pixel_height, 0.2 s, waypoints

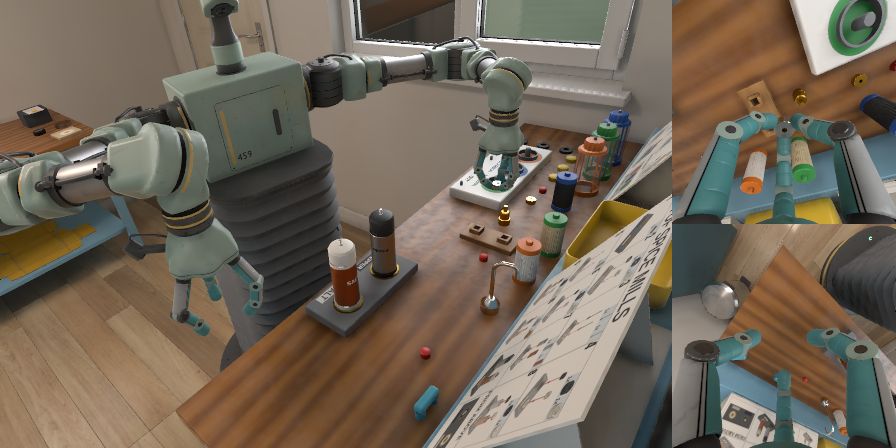R -217 444 464, 0 100 0, 53 0 85, 60, tips 0 -38 146, 33 19 146, -33 19 146. L 318 550 918, 1 100 0, 59 -1 81, 19, tips 0 17 146, 15 -8 147, -16 -9 146. Base. Camera 680, -6 56 82, 99 11 0

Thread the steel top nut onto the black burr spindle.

R221307235500500500501t500500500i501499500m500500500 L477177163500512501485t500490495i488508493m513507493 B500501500
